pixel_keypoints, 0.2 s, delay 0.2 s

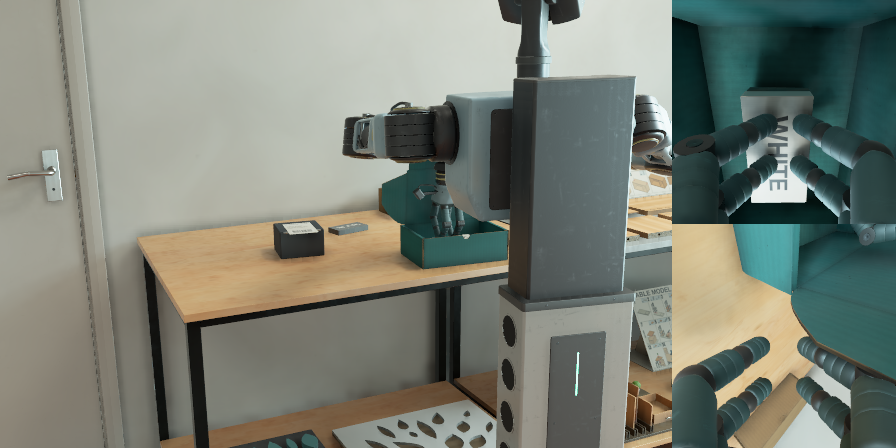R 449 -71 2071, -74 56 37, -67 -66 -34, 20, tips 19 -18 131, 19 18 131, -19 18 131, -19 -18 131. L 286 26 1948, 2 97 24, -27 -22 94, 10, tips 18 14 129, 19 -13 129, -19 -13 129, -19 13 129. Base. Camera 545, -3 -97 -23

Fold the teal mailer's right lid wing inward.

R688425456656474458645456456i500500500m500500500r500500500 L609451501605515503612521498t500504502i500495502m500496502r500505502 B500500500
